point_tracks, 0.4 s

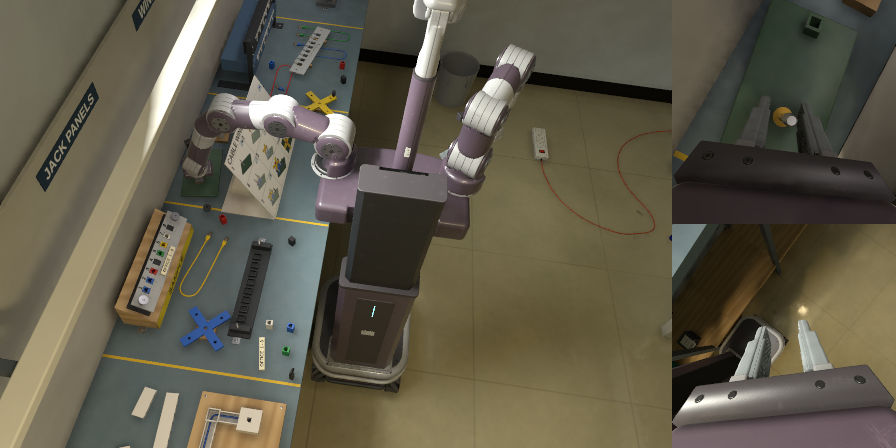R 386 -242 1858, -37 17 91, 77 -49 41, 36. L -485 -179 1939, -17 6 98, 97 -14 18, 35. Base. Camera 1553, 6 -57 -82
0: (468.6, 141.5, 1.748)
1: (442.0, 156.0, 1.846)
2: (453.2, 148.8, 1.869)
10: (196.5, 167.6, 1.821)
11: (207.1, 172.0, 1.944)
12: (191.3, 173.9, 1.934)
base: (0.000, 0.000, 0.000)

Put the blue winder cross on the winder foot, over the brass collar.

0: (468.6, 141.5, 1.749)
1: (442.0, 156.0, 1.846)
2: (453.2, 148.7, 1.869)
10: (195.9, 166.4, 1.801)
11: (206.6, 171.0, 1.924)
12: (190.6, 172.9, 1.914)
